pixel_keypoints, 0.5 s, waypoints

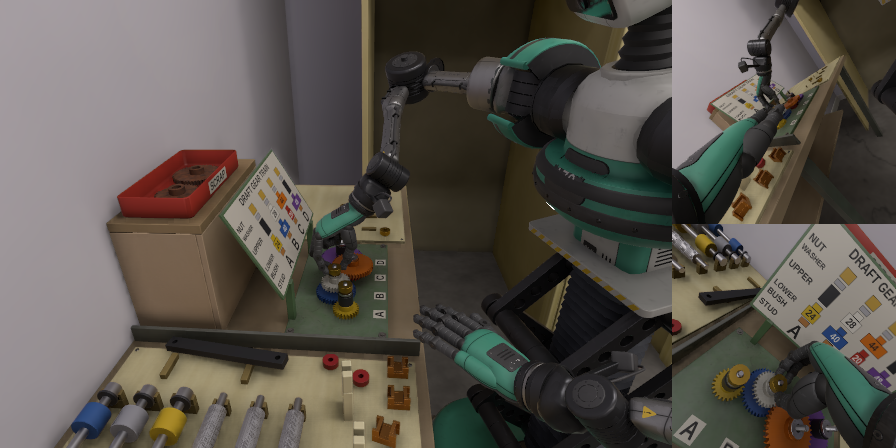R -2 85 847, 3 88 47, -100 3 1, 17, tips 11 31 124, 24 65 126, 6 61 124, -10 41 57, -21 41 52. L 195 224 623, -20 60 78, 48 75 -45, 30, tips 55 -104 74, 27 -144 97, 4 -153 102, -17 -145 98, -40 -122 85. Base. Camera 547, -3 -88 -47

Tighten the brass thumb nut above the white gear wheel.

R496484497500566487495558508t508517494i498489496m501496498r499502499l500500499 L669676499637741501619700497t500500499i501501500m500501500r500500500
